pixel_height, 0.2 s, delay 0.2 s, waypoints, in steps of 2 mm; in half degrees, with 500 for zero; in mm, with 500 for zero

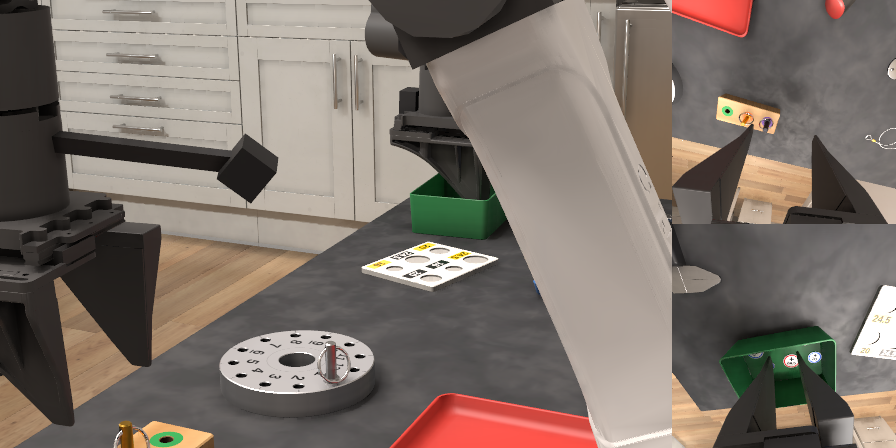R 151 332 1209, -3 100 1, -40 -1 -92, 31. L -133 246 554, 0 100 -1, -35 -1 -94, 75. Camera 1169, -1 29 96, 100 3 0

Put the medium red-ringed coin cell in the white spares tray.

R488204412500500500500
